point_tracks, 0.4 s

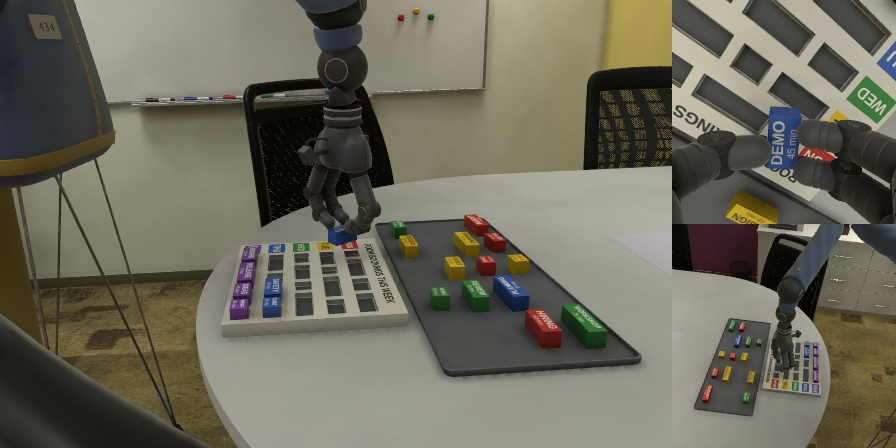R 12 7 950, 1 93 38, -61 -29 73, 17, tips 0 -21 158, 15 18 160, -15 18 160. Base. Camera 359, -3 -96 -29
0: (341.9, 158.4, 0.904)
1: (349.1, 230.4, 0.936)
2: (335.5, 223.9, 0.963)
3: (0.000, -0.021, 0.158)
4: (0.015, 0.018, 0.160)
5: (-0.015, 0.018, 0.160)
base: (0.000, 0.000, 0.000)

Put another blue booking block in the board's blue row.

0: (303.6, 165.3, 0.857)
1: (307.3, 238.7, 0.898)
2: (294.4, 236.6, 0.903)
3: (0.000, -0.018, 0.157)
4: (0.015, 0.017, 0.159)
5: (-0.015, 0.016, 0.159)
